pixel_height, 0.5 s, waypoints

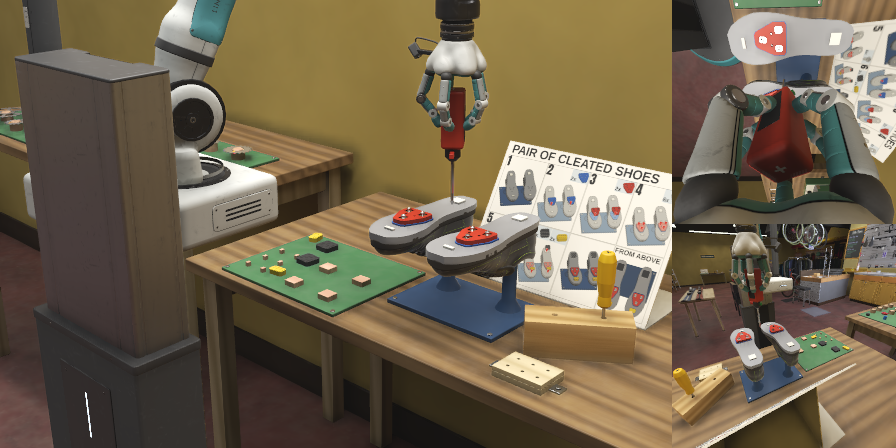R 209 423 1667, 0 100 0, 98 0 -18, 39, tips 0 -28 144, 25 -7 144, 14 23 145, -14 23 144, -26 -7 144. Base. Camera 809, -1 35 94, 100 2 0

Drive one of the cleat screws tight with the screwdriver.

R411117378500500500486t500537472i454514456m478458457r523459458l546513457 B500500500
